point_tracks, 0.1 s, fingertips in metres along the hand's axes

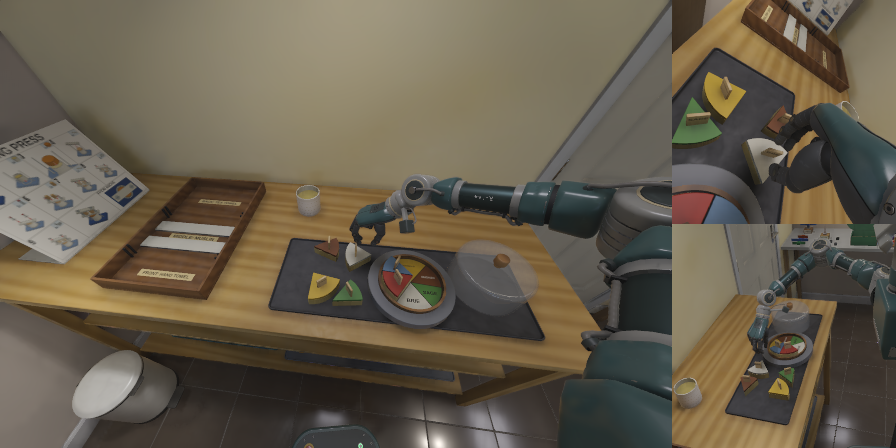R 90 48 656, -1 71 71, -95 -22 21, 25, tips 15 27 124, 23 67 126, 6 67 125, -10 40 65, -21 39 58. Base. Camera 1598, 0 -70 -71
0: (370.4, 208.8, 0.571)
1: (373.1, 241.4, 0.652)
2: (358.1, 237.7, 0.661)
3 thumb: (0.015, 0.027, 0.124)
4 index: (0.023, 0.067, 0.126)
5 middle: (0.006, 0.067, 0.125)
6 ring: (-0.010, 0.040, 0.065)
7 little: (-0.021, 0.039, 0.058)
base: (0.000, 0.000, 0.000)

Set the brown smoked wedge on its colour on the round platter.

0: (350.6, 205.0, 0.594)
1: (355.8, 236.1, 0.677)
2: (341.0, 234.1, 0.682)
6 ring: (-0.010, 0.040, 0.066)
7 little: (-0.021, 0.039, 0.059)
